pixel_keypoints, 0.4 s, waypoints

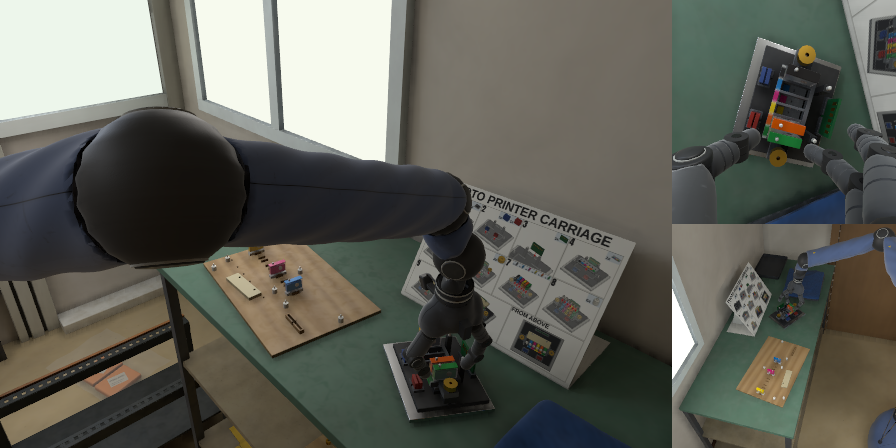R 196 249 916, 6 77 63, 93 -28 26, 82, tips 0 -41 177, 15 90 178, -15 37 177. Base. Camera 736, -1 -88 -47

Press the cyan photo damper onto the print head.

R592592516561675512612645517t500500500i500500500m500505501 B500500500
